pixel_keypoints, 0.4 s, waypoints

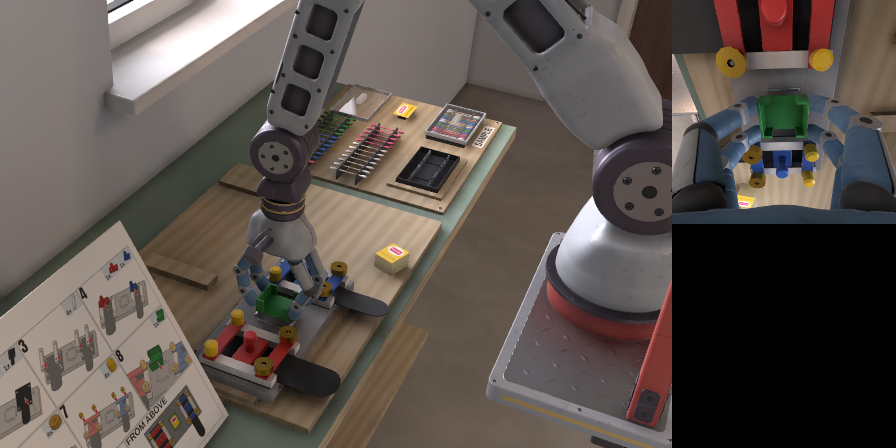R -82 105 1321, -7 83 56, -91 -28 31, 48, tips 18 -33 147, 18 31 146, -18 32 147, -18 -32 146. Camera 899, 6 -83 -56

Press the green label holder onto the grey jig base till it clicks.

R442504508459618503426604500t500509498i500487497m500486497r500515497
